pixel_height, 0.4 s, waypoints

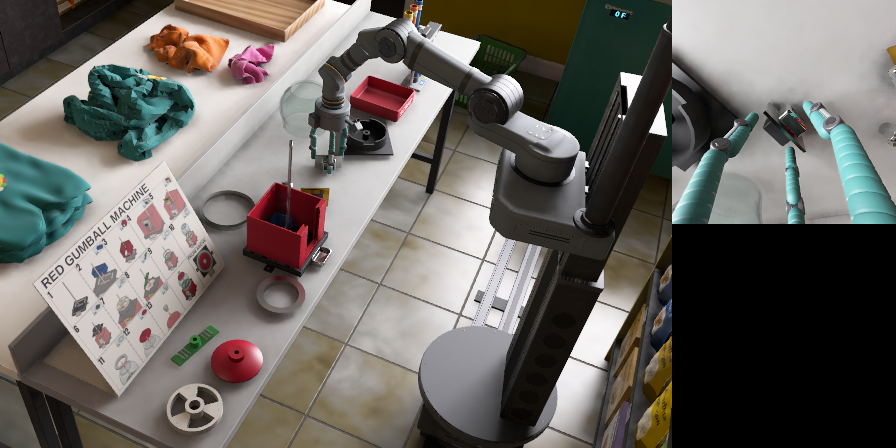R 84 1335 1719, 1 100 -1, 10 -1 -100, 79. Base. Camera 1362, 5 68 73, 100 -8 0

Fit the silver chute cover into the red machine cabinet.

R327160023500500500462 B500500500
